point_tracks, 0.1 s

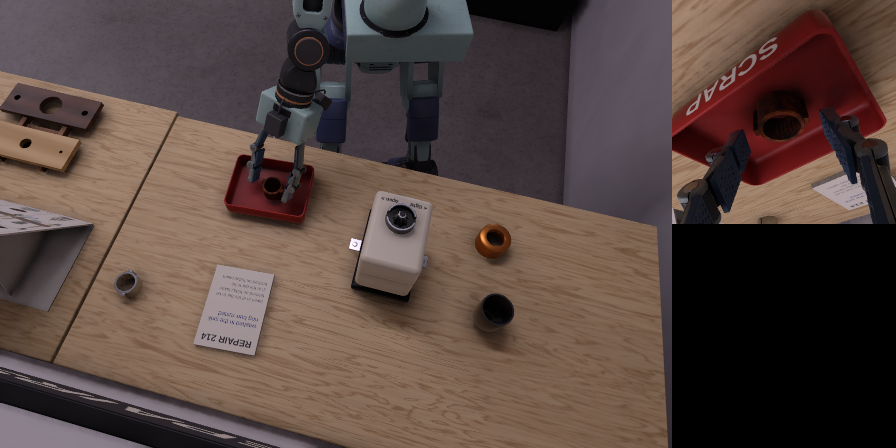R -126 -83 890, -29 72 63, 84 51 -20, 68. Base. Camera 820, 3 -42 -91
0: (284.2, 128.9, 0.814)
1: (252.7, 170.1, 0.898)
2: (289.2, 192.0, 0.881)
base: (0.000, 0.000, 0.000)

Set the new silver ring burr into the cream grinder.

0: (284.9, 124.8, 0.807)
1: (253.1, 166.8, 0.891)
2: (289.8, 188.8, 0.874)
